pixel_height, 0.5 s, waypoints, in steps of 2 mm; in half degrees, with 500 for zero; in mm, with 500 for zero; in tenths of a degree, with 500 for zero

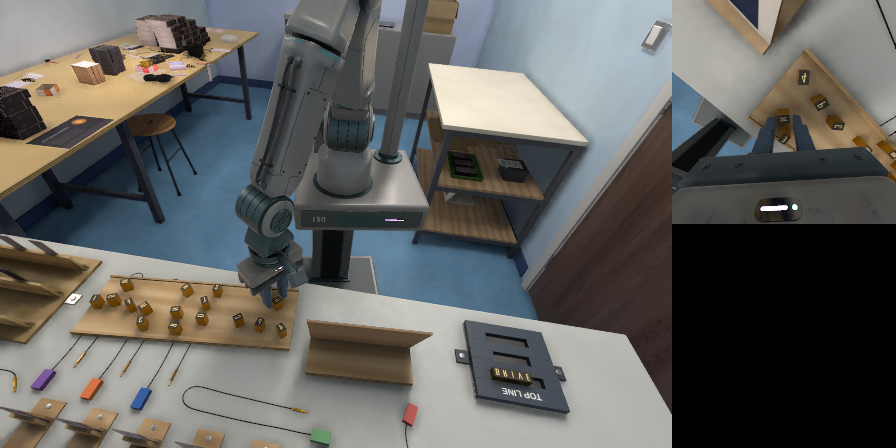R -89 539 380, 0 100 0, -72 0 -69, 25. Base. Camera 1381, 4 66 75, 100 -6 0

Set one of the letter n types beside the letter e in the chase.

R274297418500500500500 B500500500
